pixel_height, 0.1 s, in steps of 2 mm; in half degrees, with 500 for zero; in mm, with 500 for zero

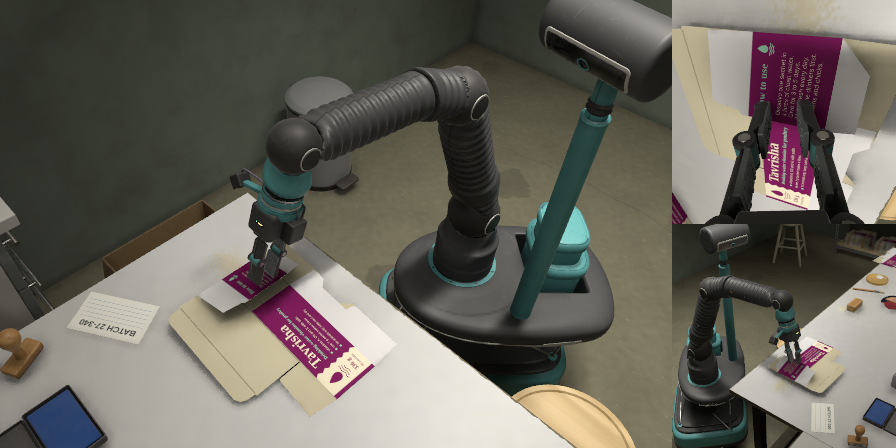R -114 735 610, -25 95 -17, 64 29 71, 23. Camera 1559, 0 72 70, 100 0 0

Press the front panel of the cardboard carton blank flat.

R261247429498496501531
